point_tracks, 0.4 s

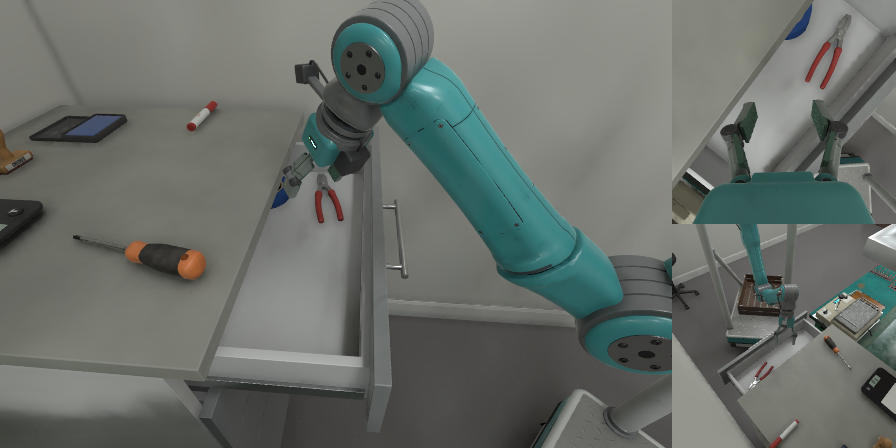R -34 -67 488, -33 39 86, 81 -36 47, 70. Camera 1189, 0 -76 -66
0: (339.2, 129.2, 0.384)
1: (287.0, 188.3, 0.466)
2: (336.2, 170.9, 0.509)

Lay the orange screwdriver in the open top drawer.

0: (292.0, 124.0, 0.318)
1: (234.4, 204.7, 0.384)
2: (287.1, 175.5, 0.440)
